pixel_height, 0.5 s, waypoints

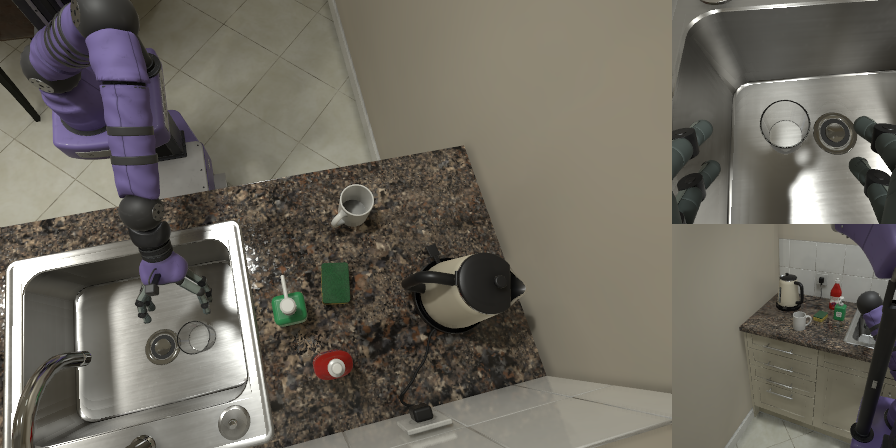R -290 887 73, 10 76 -65, -99 0 -16, 110, tips 19 -63 146, 18 63 147, -18 63 147, -18 -63 146. Camera 1060, 7 95 30, 100 -7 0

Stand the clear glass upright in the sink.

R165282245500500500501t500500500i500500500m500500500r500500500
